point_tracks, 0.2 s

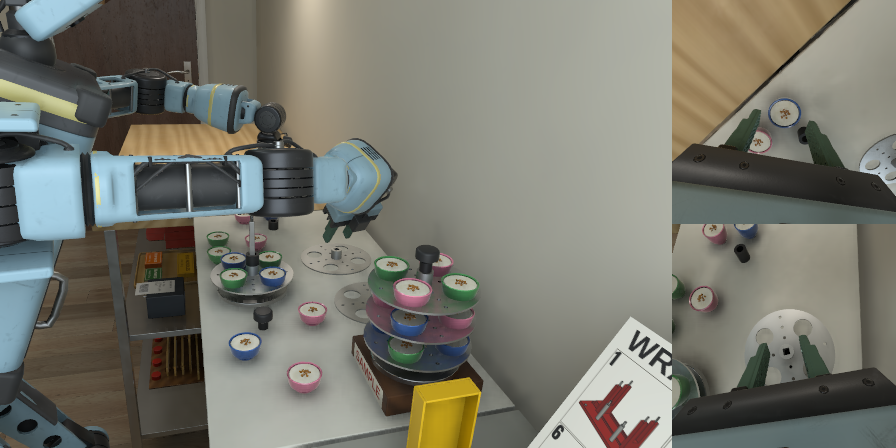R 4 23 1142, -33 56 76, 86 -16 49, 42. L -171 -71 1348, -4 93 36, 79 25 -56, 63. Camera 507, 5 -93 -37
0: (356.0, 201.4, 1.050)
1: (324.6, 235.7, 1.127)
2: (348.4, 230.8, 1.157)
10: (269.7, 151.4, 1.304)
11: (281.5, 199.8, 1.324)
12: (258.9, 192.7, 1.371)

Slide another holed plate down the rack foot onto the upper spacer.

0: (355.6, 205.1, 1.053)
1: (324.3, 239.0, 1.129)
2: (348.0, 234.1, 1.160)
